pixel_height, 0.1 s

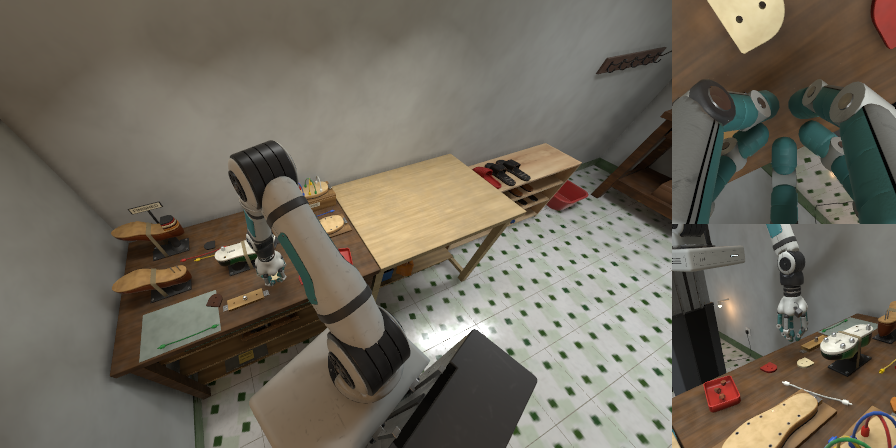R -243 889 507, 1 100 0, 44 0 -90, 22, tips 0 -19 147, 18 -6 147, 11 15 146, -11 15 147, -18 -6 146. Base. Camera 978, 0 75 66, 100 0 0

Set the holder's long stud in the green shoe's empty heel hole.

R260281089500488501501t500501500i500500500m499499500r500500500l501500500 B500500500
